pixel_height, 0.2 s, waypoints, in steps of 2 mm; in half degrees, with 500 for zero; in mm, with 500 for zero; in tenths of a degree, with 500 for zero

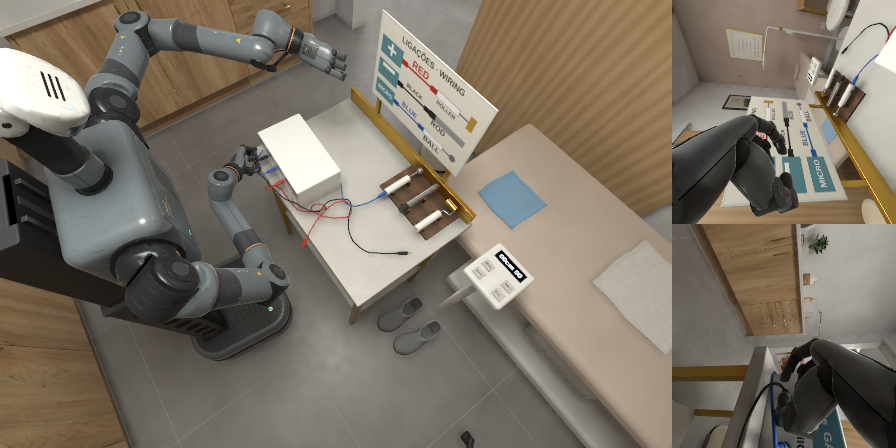R -273 989 673, 62 68 39, -36 -20 91, 4, tips 17 31 107, 25 61 109, 6 43 73, -13 40 65. L 11 709 800, 62 67 40, -68 21 71, 14, tips 18 -25 107, 26 -67 109, 6 -43 75, -13 -40 67. Base. Camera 1827, 0 92 40, 100 0 0

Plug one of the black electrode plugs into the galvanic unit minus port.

R256159423500500500507t500496501i500505500m500501502r500500502 L338068559500500500501t500500500i501500500m500500499r500500500 B500500500
